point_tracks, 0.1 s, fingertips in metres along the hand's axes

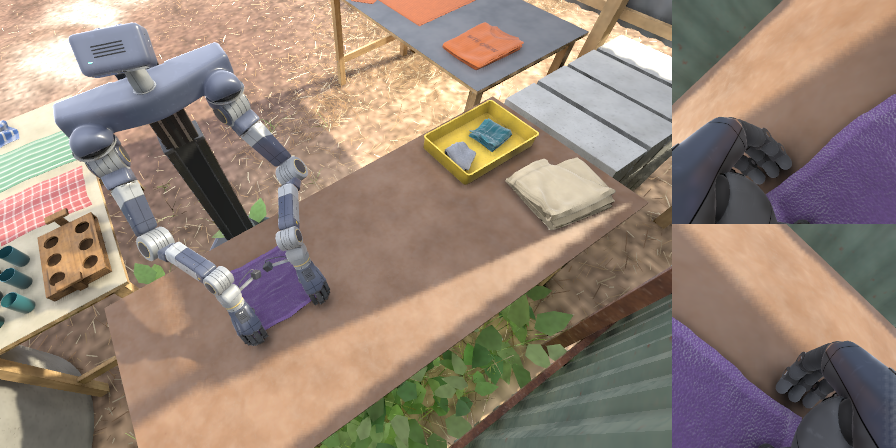R -257 348 1167, 8 53 85, 56 68 -48, 48, tips 15 15 124, 21 78 125, 4 78 125, -13 79 122, -27 81 109. L -82 242 1215, 9 53 84, -52 -70 50, 49, tips 15 -15 125, 21 -78 125, 4 -79 125, -13 -80 122, -27 -81 110. Base. Camera 1959, -9 -53 -84
0: (247.5, 316.1, 1.066)
1: (253.6, 318.6, 1.184)
2: (262.8, 335.4, 1.151)
3 thumb: (0.015, 0.015, 0.124)
4 index: (0.021, 0.078, 0.125)
5 middle: (0.004, 0.078, 0.125)
6 ring: (-0.013, 0.079, 0.122)
7 little: (-0.027, 0.081, 0.109)
10: (305.9, 279.0, 1.114)
11: (306.9, 284.7, 1.232)
12: (316.3, 300.4, 1.198)
13 thumb: (0.015, -0.015, 0.125)
14 index: (0.021, -0.078, 0.125)
15 middle: (0.004, -0.079, 0.125)
16 ring: (-0.013, -0.080, 0.122)
17 little: (-0.027, -0.081, 0.110)
base: (0.000, 0.000, 0.000)

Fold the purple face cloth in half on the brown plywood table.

0: (247.8, 316.2, 1.069)
1: (254.0, 319.2, 1.186)
2: (262.6, 334.8, 1.156)
3 thumb: (0.015, 0.020, 0.124)
4 index: (0.021, 0.076, 0.125)
5 middle: (0.004, 0.077, 0.125)
6 ring: (-0.013, 0.073, 0.122)
7 little: (-0.027, 0.075, 0.109)
10: (305.9, 279.1, 1.119)
11: (307.4, 285.6, 1.235)
12: (316.0, 299.9, 1.204)
13 thumb: (0.015, -0.021, 0.124)
14 index: (0.021, -0.076, 0.125)
15 middle: (0.004, -0.077, 0.125)
16 ring: (-0.013, -0.074, 0.122)
17 little: (-0.027, -0.075, 0.110)
